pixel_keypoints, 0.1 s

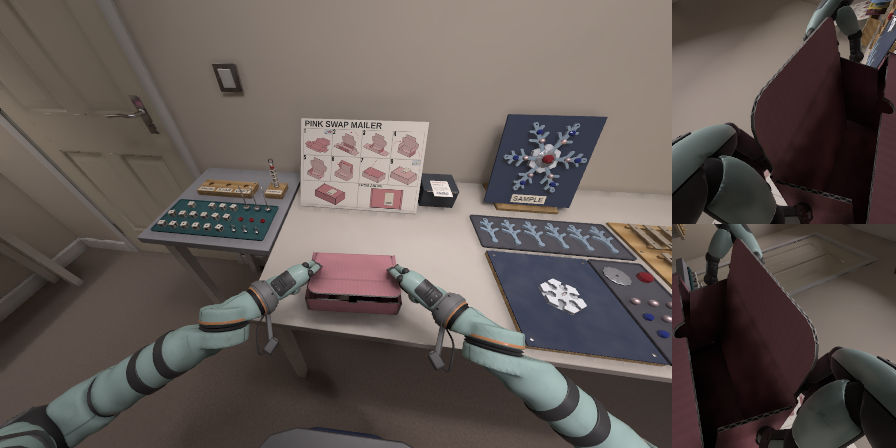R 133 120 501, -20 1 98, -62 -78 -12, 9, tips 13 25 103, 13 57 105, 5 36 59. L -52 112 514, 34 4 94, -66 72 21, 9, tips 13 -24 103, 13 -56 104, 6 -36 59. Base. Camera 541, -2 -71 -70

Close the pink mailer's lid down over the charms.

R589593503561585499554574504t500502500i501496499m500500498 L449580501474577498480568504t500499500i500503499m500500498 B500500500
